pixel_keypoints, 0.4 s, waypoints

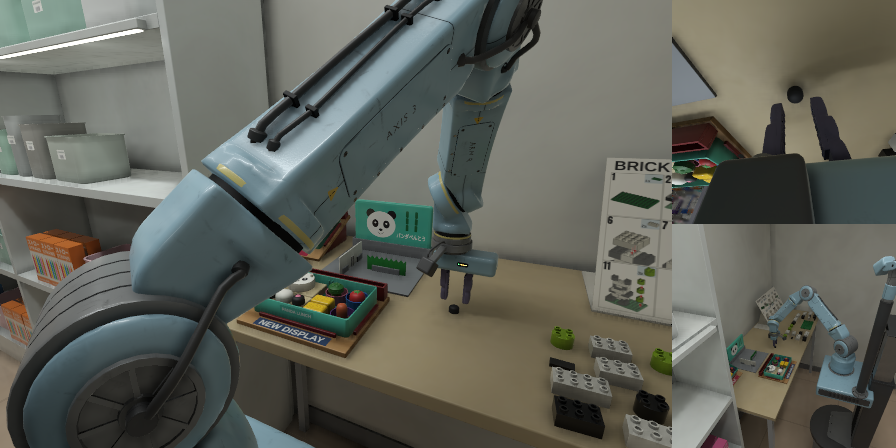R 209 128 678, 2 95 30, 88 12 -46, 27. Base. Camera 367, -3 -95 -30

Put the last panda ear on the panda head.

R615528507597613507623620507
